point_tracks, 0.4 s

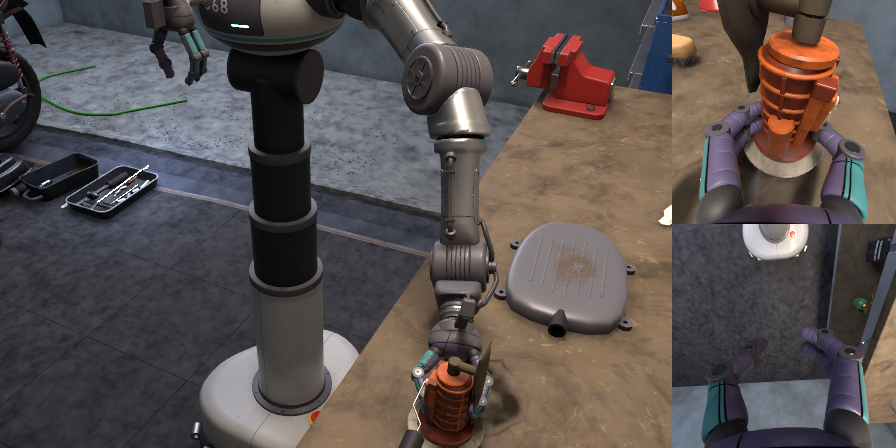R -201 -196 831, 0 84 55, 88 26 -39, 26, tips 0 -19 96, 8 18 97, -8 18 97. L 117 186 655, -17 79 -59, -99 -12 12, 32, tips 0 23 96, 8 -20 97, -8 -20 97. Camera 555, 0 -84 -55
0: (166.5, -25.4, 0.765)
1: (165.9, 69.0, 0.840)
2: (193.9, 74.8, 0.822)
3: (0.000, -0.019, 0.096)
4: (0.008, 0.018, 0.097)
5: (-0.008, 0.018, 0.097)
10: (456.5, 303.7, 0.725)
11: (424.5, 401.8, 0.658)
12: (475.4, 409.6, 0.652)
13: (0.000, 0.023, 0.096)
14: (0.008, -0.020, 0.097)
15: (-0.008, -0.020, 0.097)

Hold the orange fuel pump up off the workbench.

0: (166.2, -25.0, 0.764)
1: (166.3, 70.0, 0.838)
2: (194.3, 75.4, 0.820)
3: (0.000, -0.019, 0.097)
4: (0.008, 0.019, 0.096)
5: (-0.008, 0.019, 0.096)
10: (456.0, 301.3, 0.724)
11: (433.3, 400.9, 0.655)
12: (465.6, 405.8, 0.651)
13: (0.000, -0.015, 0.072)
14: (0.008, 0.012, 0.080)
15: (-0.008, 0.011, 0.081)
